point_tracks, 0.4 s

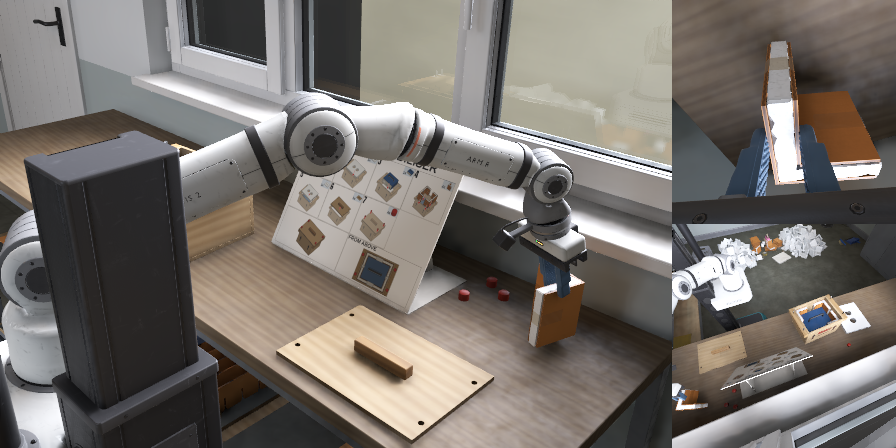R 379 105 1208, 26 80 54, -45 -39 80, 23. Base. Camera 758, 1 -90 -44
0: (549.1, 228.3, 1.143)
1: (564.5, 289.8, 1.190)
2: (546.9, 278.3, 1.225)
base: (0.000, 0.000, 0.000)

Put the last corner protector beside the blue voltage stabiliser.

0: (536.2, 170.6, 1.119)
1: (547.5, 232.6, 1.177)
2: (538.9, 227.9, 1.192)
